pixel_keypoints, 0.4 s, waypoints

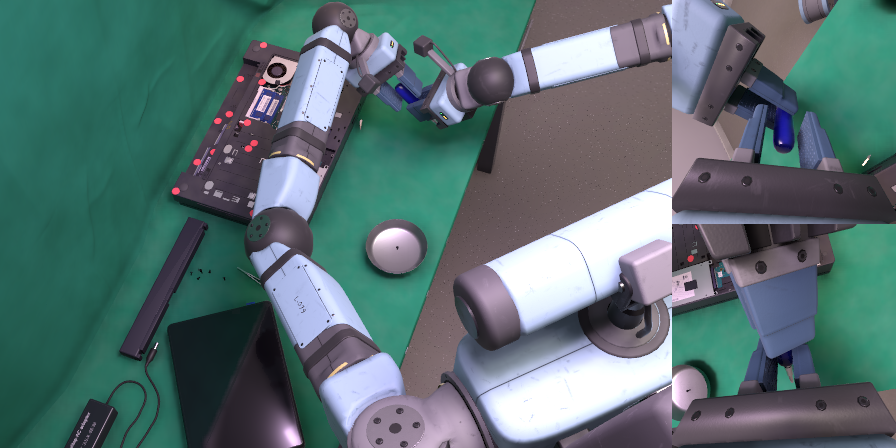R 149 -205 1661, -57 12 82, 44 -80 42, 19. L 120 -225 1652, 70 59 40, -70 46 55, 36. Camera 2236, -4 -49 -87

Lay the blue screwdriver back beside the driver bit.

R631299500582329502586316498 L508221492545304492569278492
